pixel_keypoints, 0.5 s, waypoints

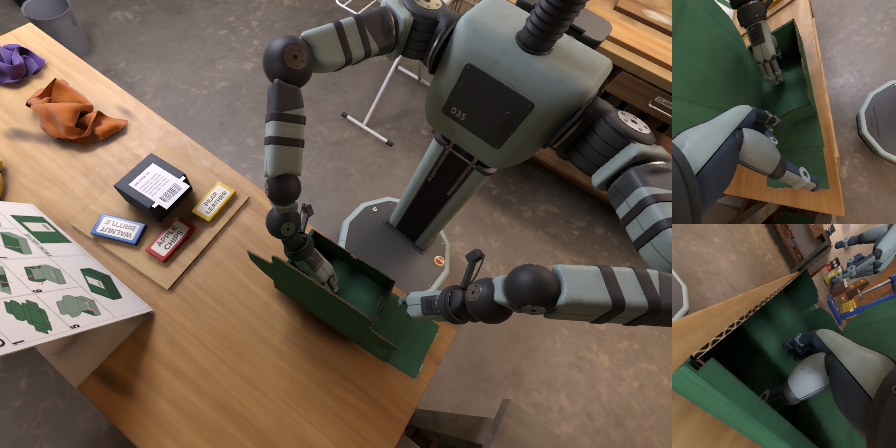R -45 129 819, -15 50 85, 81 56 -19, 75, tips 12 -5 104, 17 83 105, 3 84 105, -11 83 102. L 181 169 715, 22 31 93, 98 -8 -20, 57, tips 13 9 104, 13 -85 104, 5 -37 62, -8 -33 56. Base. Camera 805, 11 -44 -89

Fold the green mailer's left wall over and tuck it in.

R486550514467565510494594515t498508501i500501501m501495502r500500500 L601643501593656512569650489t500481487i500516487m500500500r500500500 B500500500
